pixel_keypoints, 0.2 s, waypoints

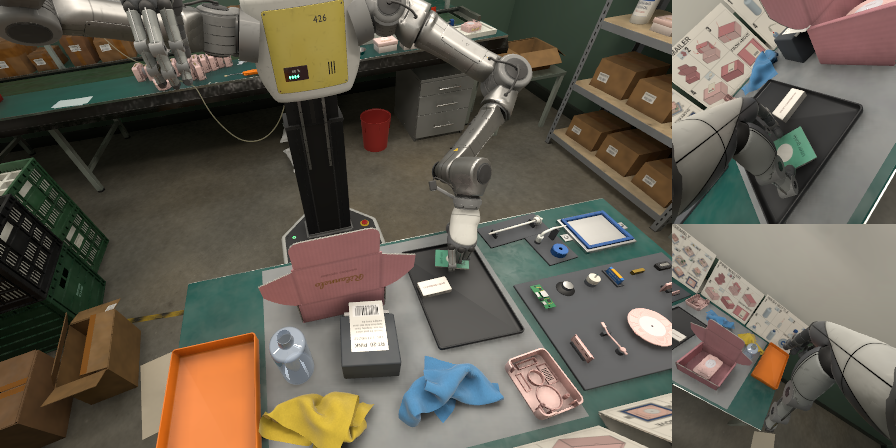R -243 -260 516, 9 68 72, 20 70 -68, 104, tips 9 -10 133, 25 112 135, 7 113 135, -11 113 131. L 308 91 864, 9 68 73, 22 -72 65, 30, tips 14 -18 125, 17 -82 125, 7 -47 72, -11 -45 63. Base. Camera 733, -9 -69 -72

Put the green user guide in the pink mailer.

R311129500 L621493473612532471612548482t500496499i500504499m500499498r500500499 B500500500
